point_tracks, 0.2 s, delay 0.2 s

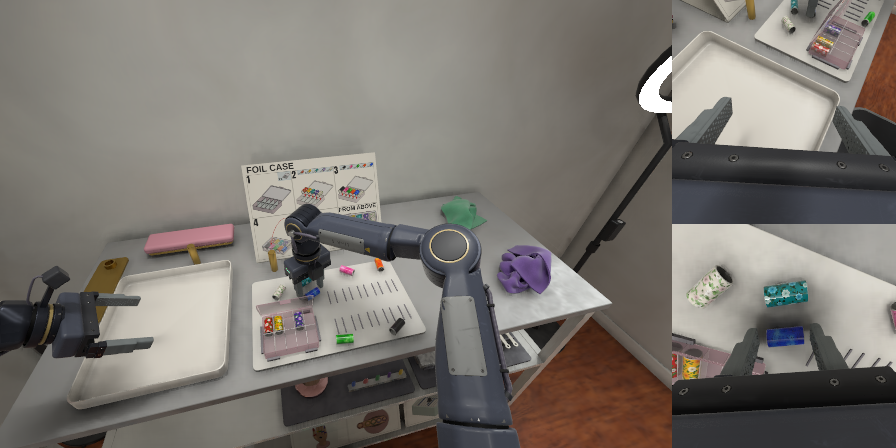R -70 175 784, 0 79 61, 79 -38 49, 54. L -390 191 570, 60 22 77, 62 48 -62, 110. Base. Camera 1415, 0 -79 -61
0: (306.2, 255.2, 0.711)
1: (297.3, 294.2, 0.766)
2: (320.2, 280.9, 0.802)
10: (55.5, 322.4, 0.478)
11: (144.2, 344.1, 0.530)
12: (131.3, 298.6, 0.611)
base: (0.000, 0.000, 0.000)

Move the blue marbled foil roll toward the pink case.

0: (306.3, 255.1, 0.711)
1: (300.2, 292.5, 0.770)
2: (317.6, 282.4, 0.798)
10: (55.5, 322.4, 0.478)
11: (144.2, 344.0, 0.530)
12: (131.3, 298.6, 0.611)
